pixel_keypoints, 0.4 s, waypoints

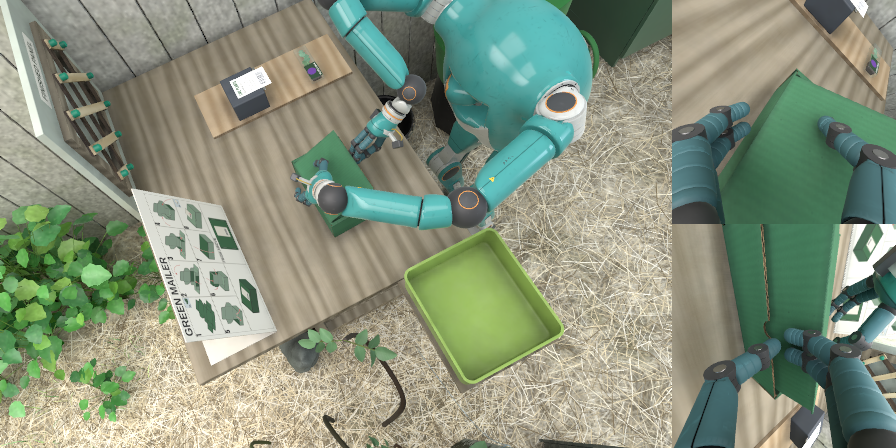R 63 -186 1313, -53 63 58, -68 10 -73, 3, tips 0 -12 145, 12 8 146, -12 7 146. L -73 -125 1318, -29 -29 91, 46 -88 -13, 71, tips 0 45 145, 12 -43 147, -12 -44 147. Base. Camera 1254, -11 -39 -92

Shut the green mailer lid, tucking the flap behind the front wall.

R545331487528381499514379487t500489500i500515501m500517502 L486447515484411515466457513t500500500m500501501
